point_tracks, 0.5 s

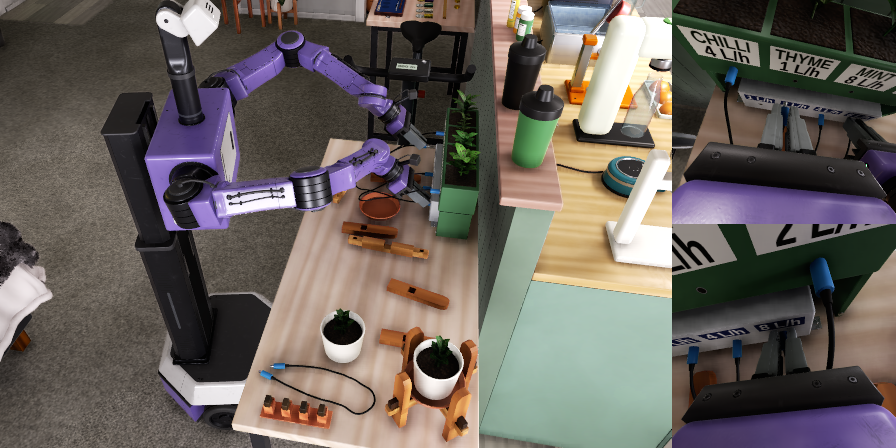R 259 -71 1606, 73 58 35, -18 67 -72, 11. L 258 -248 1672, 73 59 36, -18 67 -72, 11. Base. Camera 1086, -1 -73 -68
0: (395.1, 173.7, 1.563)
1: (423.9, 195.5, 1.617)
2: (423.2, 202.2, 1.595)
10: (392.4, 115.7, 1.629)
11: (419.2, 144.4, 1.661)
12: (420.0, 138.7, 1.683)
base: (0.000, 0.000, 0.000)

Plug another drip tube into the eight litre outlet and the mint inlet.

0: (394.9, 173.5, 1.563)
1: (423.3, 196.6, 1.613)
2: (422.9, 201.0, 1.599)
10: (394.3, 117.0, 1.630)
11: (421.0, 144.7, 1.666)
12: (421.5, 140.9, 1.681)
base: (0.001, 0.000, -0.001)
